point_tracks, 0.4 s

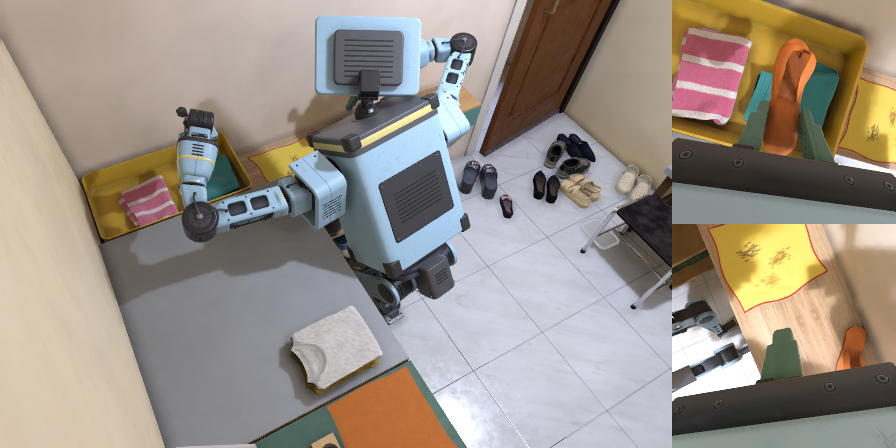R 50 -447 1988, -46 63 63, -30 -77 56, 0. L -462 -246 1717, -31 25 92, 83 -39 39, 35. Base. Camera 1754, 4 -60 -80
0: (363.7, 80.7, 1.913)
1: (349.0, 107.6, 1.983)
2: (347.4, 104.2, 1.994)
10: (197.6, 133.3, 1.608)
11: (202.8, 145.5, 1.728)
12: (187.2, 151.1, 1.707)
base: (0.000, 0.000, 0.000)

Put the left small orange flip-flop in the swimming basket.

0: (363.7, 80.7, 1.913)
1: (349.1, 107.6, 1.983)
2: (347.4, 104.1, 1.994)
10: (182.3, 139.0, 1.604)
11: (185.2, 151.6, 1.722)
12: (171.4, 155.1, 1.701)
